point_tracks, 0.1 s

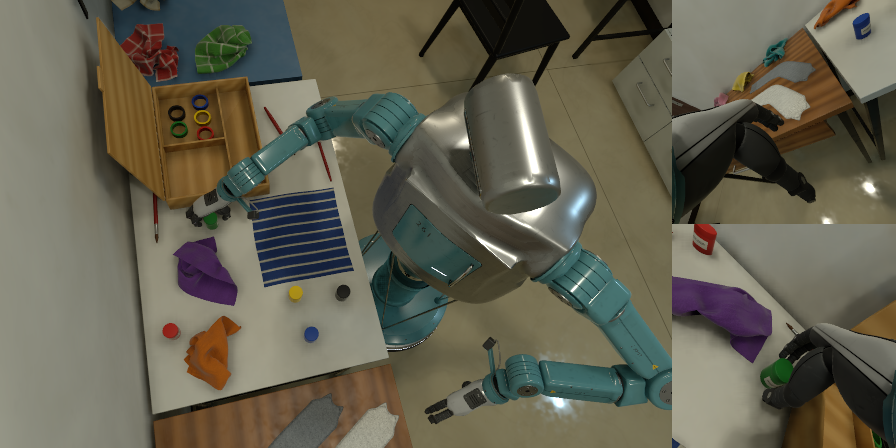R -336 -13 1298, -12 36 92, -96 18 -20, 53, tips 15 13 124, 21 82 126, 4 80 125. L 272 421 1150, -12 35 93, 83 -47 29, 96, tips 15 12 123, 21 -106 124, 4 -106 125. Base. Camera 1275, 12 -36 -92
0: (205.5, 200.5, 1.188)
1: (224.7, 216.0, 1.306)
2: (197.3, 220.8, 1.291)
3: (0.015, 0.013, 0.124)
4: (0.021, 0.082, 0.126)
5: (0.004, 0.080, 0.125)
10: (467.0, 397.6, 1.039)
11: (466.3, 384.4, 1.167)
12: (429.3, 412.2, 1.134)
13: (0.015, 0.012, 0.123)
14: (0.021, -0.106, 0.124)
15: (0.004, -0.106, 0.125)
base: (0.000, 0.000, 0.000)

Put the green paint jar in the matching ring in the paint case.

0: (205.5, 200.5, 1.188)
1: (223.3, 216.2, 1.305)
2: (198.8, 220.5, 1.292)
3: (0.015, 0.017, 0.124)
4: (0.021, 0.077, 0.126)
5: (0.004, 0.075, 0.125)
10: (466.9, 397.6, 1.039)
11: (466.3, 384.4, 1.167)
12: (429.3, 412.2, 1.134)
